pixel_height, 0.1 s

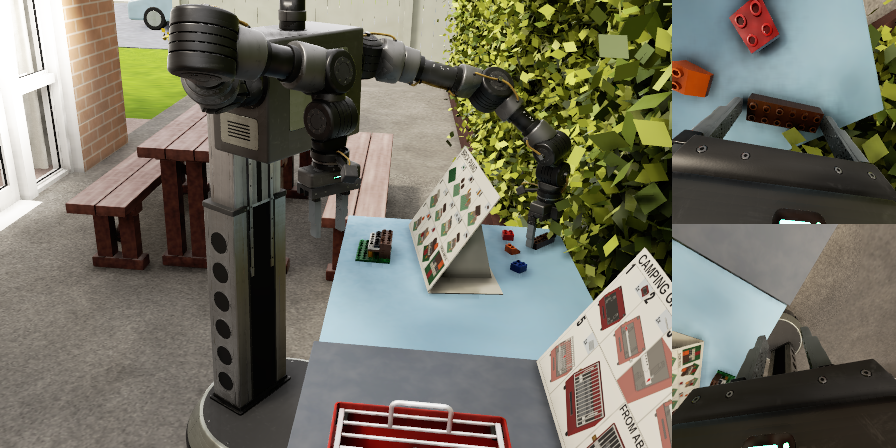R -1 487 1101, 0 100 0, -80 0 -60, 46. L 633 783 1731, 0 100 0, 77 0 64, 110. Base. Camera 804, 1 40 92, 100 -3 0

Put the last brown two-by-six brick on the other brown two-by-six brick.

R327226317 L541237020500500500460 B500500500
